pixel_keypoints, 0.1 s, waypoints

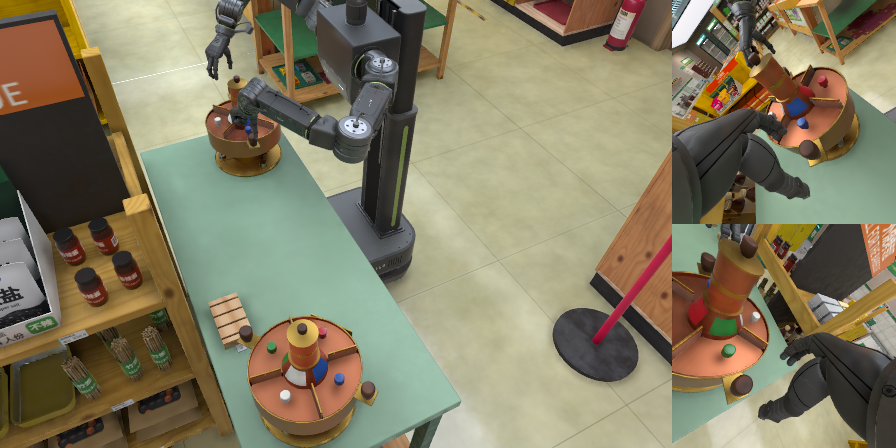R -388 -521 1724, -2 67 74, -55 61 -57, 64, tips 13 1 105, 20 77 106, 5 77 106, -8 34 56, -18 33 50. L -262 -288 1530, -1 68 73, 56 61 -56, 69, tips 12 2 105, 20 -80 105, 6 -80 105, -8 -34 55, -18 -33 49. Base. Camera 1170, 1 -68 -74

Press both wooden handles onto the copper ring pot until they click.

R369217502384257503366275500t499497500i500503500m500503500r500500500l500500500 L407318492422379493402357493t500501500i500499500m500500500r500499499l501500499 B500499500
